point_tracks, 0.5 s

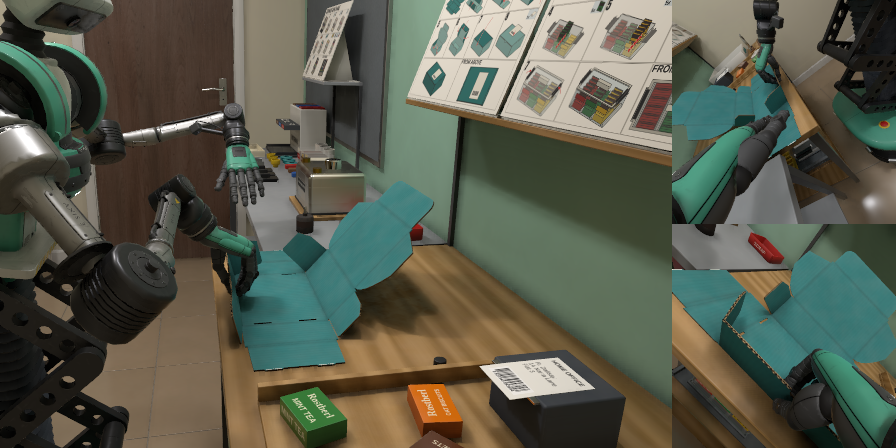R -194 121 1106, 1 96 28, 91 -13 41, 0, tips 16 40 124, 18 53 125, 4 51 123, -13 47 120, -28 51 109. L -254 -61 1450, -3 96 27, -29 -27 92, 32, tips 61 -100 76, 27 -142 99, 4 -152 104, -17 -139 103, -41 -116 92. Base. Camera 459, 3 -96 -28
0: (230.6, 226.2, 1.072)
1: (229.1, 286.9, 1.102)
2: (239.3, 285.1, 1.110)
3: (0.016, 0.040, 0.124)
4: (0.018, 0.053, 0.125)
5: (0.004, 0.051, 0.123)
6: (-0.013, 0.047, 0.120)
7: (-0.028, 0.051, 0.109)
10: (233.6, 151.5, 1.417)
11: (232.9, 196.5, 1.474)
12: (235.6, 201.3, 1.427)
13: (0.061, -0.100, 0.076)
14: (0.027, -0.142, 0.099)
15: (0.004, -0.152, 0.104)
16: (-0.017, -0.139, 0.103)
17: (-0.041, -0.116, 0.092)
base: (0.000, 0.000, 0.000)

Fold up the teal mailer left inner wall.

0: (247.8, 212.3, 1.073)
1: (235.7, 272.8, 1.097)
2: (245.8, 272.6, 1.106)
3: (0.015, 0.066, 0.112)
4: (0.020, 0.036, 0.117)
5: (0.005, 0.047, 0.121)
6: (-0.012, 0.046, 0.120)
10: (230.0, 167.6, 1.435)
11: (229.6, 211.6, 1.490)
12: (231.9, 216.5, 1.446)
13: (0.055, -0.104, 0.075)
14: (0.027, -0.143, 0.098)
15: (0.004, -0.153, 0.102)
16: (-0.017, -0.145, 0.097)
17: (-0.040, -0.123, 0.085)
